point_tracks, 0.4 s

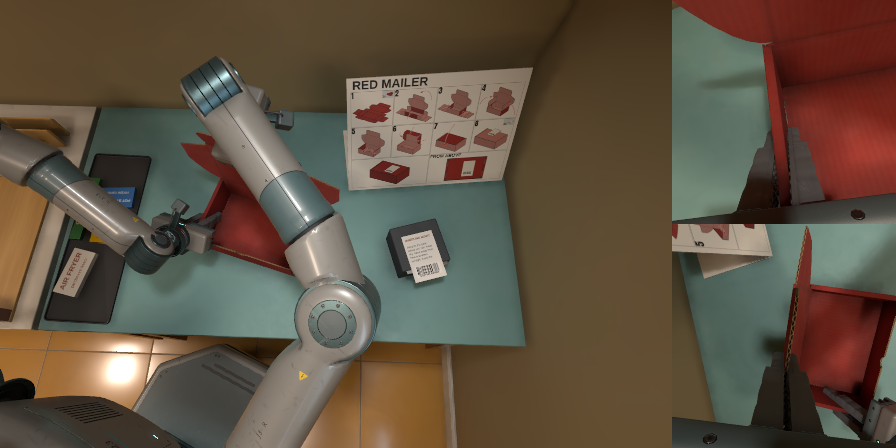R -145 -136 775, 7 16 98, -31 94 -13, 3. L -315 -20 996, 18 -28 94, 94 32 -8, 10. Base. Camera 1759, 0 -35 -94
0: (244.9, 131.3, 0.657)
1: (264.6, 149.9, 0.777)
2: (260.8, 160.2, 0.774)
10: (187.3, 229.3, 0.883)
11: (217.8, 217.2, 0.994)
12: (207.1, 213.5, 0.997)
base: (0.000, 0.000, 0.000)

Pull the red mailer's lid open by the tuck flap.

0: (246.1, 133.6, 0.662)
1: (267.1, 145.5, 0.782)
2: (264.1, 154.9, 0.782)
10: (188.2, 229.4, 0.887)
11: (217.3, 217.3, 0.999)
12: (207.5, 213.8, 1.001)
